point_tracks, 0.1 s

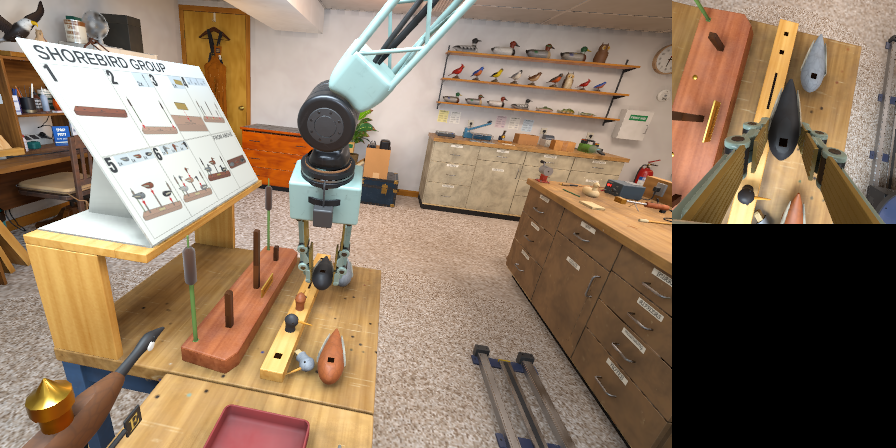R -28 100 705, -6 78 63, 99 10 -3, 44. Camera 1254, 9 -92 -37
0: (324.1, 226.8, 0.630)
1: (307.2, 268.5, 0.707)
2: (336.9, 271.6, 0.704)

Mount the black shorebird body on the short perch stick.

0: (306.5, 210.8, 0.661)
1: (294.2, 251.9, 0.739)
2: (318.4, 255.0, 0.736)
